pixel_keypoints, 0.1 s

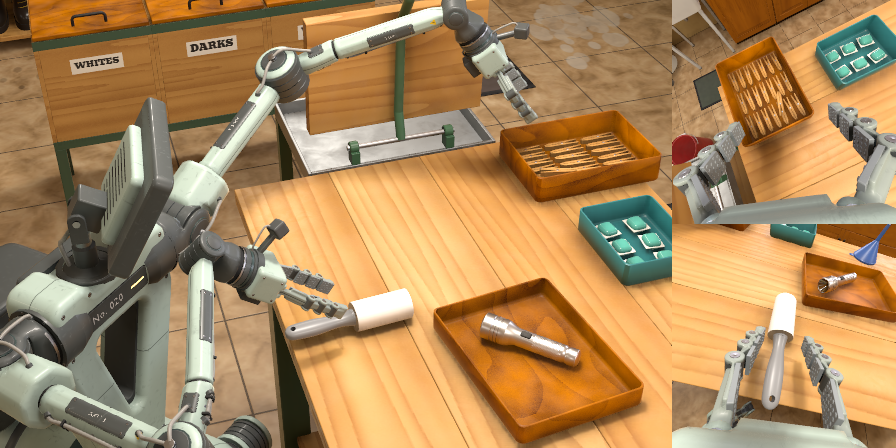R -13 121 1770, 79 30 54, 33 54 -78, 57. L 367 -231 2060, 62 64 46, 1 58 -82, 116. Camera 1205, -4 -82 -58

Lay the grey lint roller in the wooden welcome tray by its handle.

R432581502484590502498631502 L654254500
